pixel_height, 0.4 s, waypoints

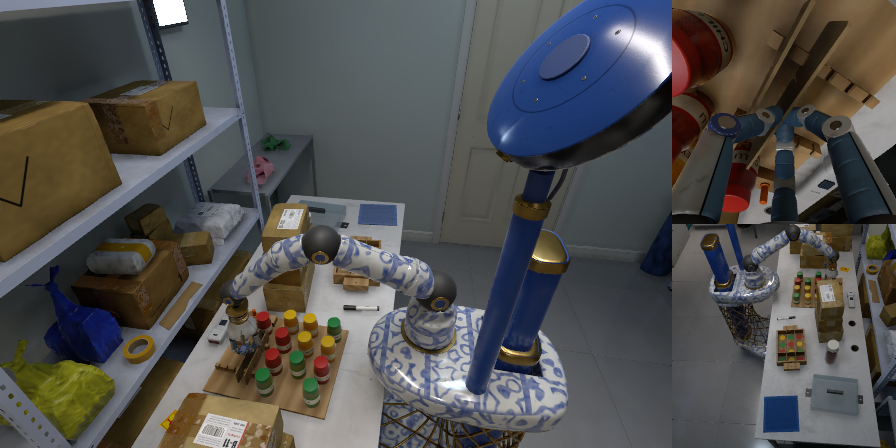R -317 977 746, -1 100 0, -97 -1 24, 0, tips 0 -9 145, 5 4 145, -4 4 146. Base. Camera 1041, -2 56 83, 100 3 0

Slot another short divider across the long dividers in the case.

R246339121500491500551t500533473i462477456m537478454 B500500500
